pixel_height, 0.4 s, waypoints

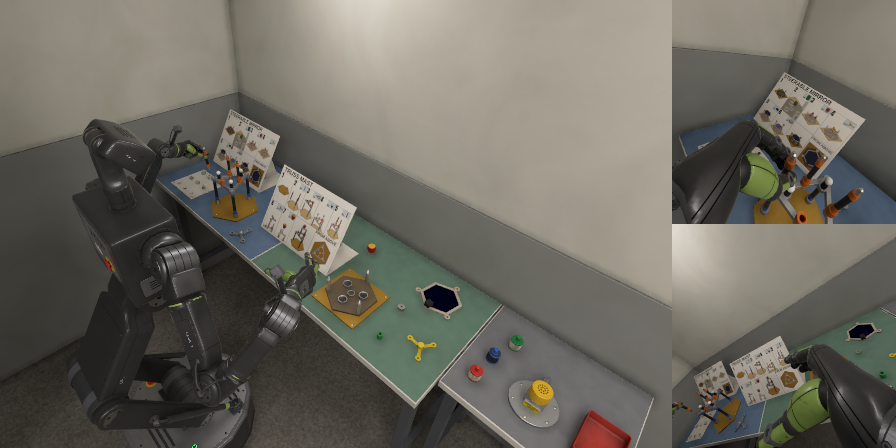R -96 764 769, -48 31 82, 86 0 51, 96, tips 15 -12 123, 21 106 124, 4 106 125, -13 107 122, -28 104 102. L -530 861 1515, 74 62 26, 32 1 -95, 6, tips 15 -34 124, 24 -54 125, 6 -56 126, -10 -43 57, -22 -41 52. Base. Camera 1141, 3 63 78, 100 -4 0

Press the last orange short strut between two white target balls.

R288263376500500500500t500500500i500500500r500500500 L217162257499520499494t501492498i499503499m499505498r500500500l501501501 B500500500
